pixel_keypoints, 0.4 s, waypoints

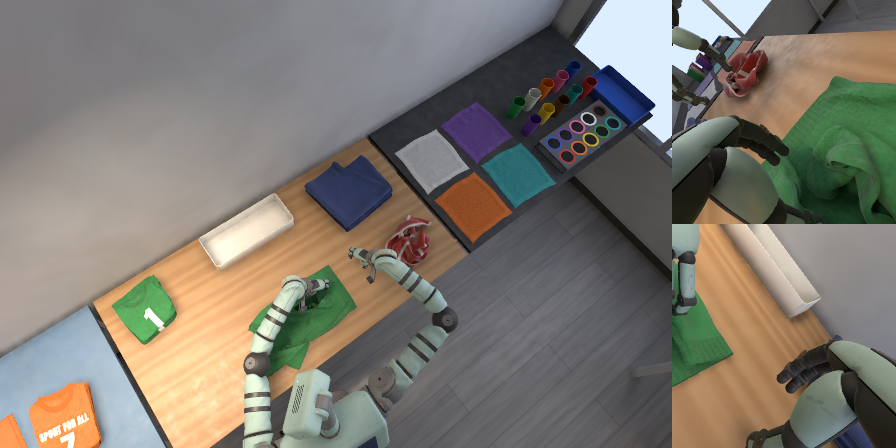R 86 147 1856, -5 40 92, -74 -63 23, 50, tips 13 8 105, 18 71 106, 4 70 105. L -72 264 1865, -5 39 92, -87 43 -23, 61, tips 13 -3 104, 18 -76 105, 3 -76 105. Base. Camera 2662, 5 -39 -92

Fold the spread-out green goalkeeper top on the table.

R524539500t500500500m500500500 L480582478471603479489589479t500500500i500500500m500500500 B500500500
